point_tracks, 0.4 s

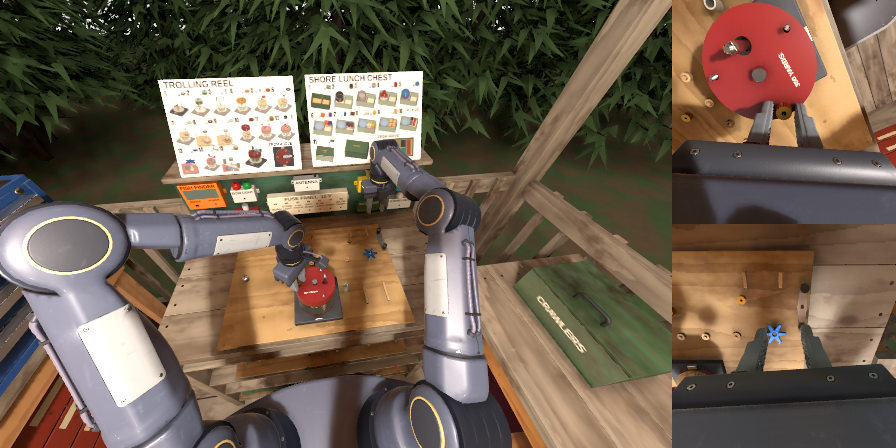R 145 -56 824, 1 71 70, 98 -16 15, 38. L -111 171 658, 0 71 70, -46 62 -63, 25. Base. Camera 723, 0 -71 -70
0: (378.6, 180.1, 0.740)
1: (366.7, 209.0, 0.819)
2: (381.8, 206.7, 0.828)
10: (291.5, 256.4, 0.573)
11: (292.7, 287.5, 0.643)
12: (301.5, 275.4, 0.672)
base: (0.000, 0.000, 0.000)

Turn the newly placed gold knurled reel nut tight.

10: (291.7, 256.4, 0.573)
11: (299.6, 287.7, 0.643)
12: (294.6, 275.4, 0.671)
